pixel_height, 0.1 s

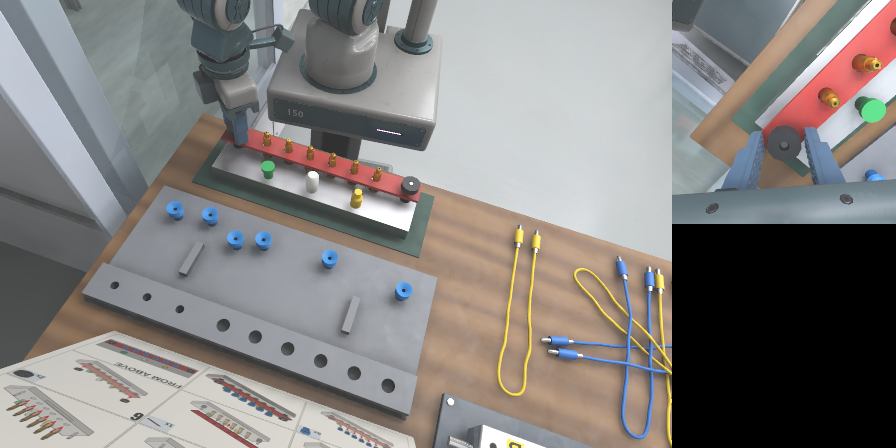R -118 521 498, 0 100 0, 50 0 -87, 37. Camera 588, 8 85 52, 100 -9 0

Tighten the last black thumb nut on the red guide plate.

R235126068500500500500
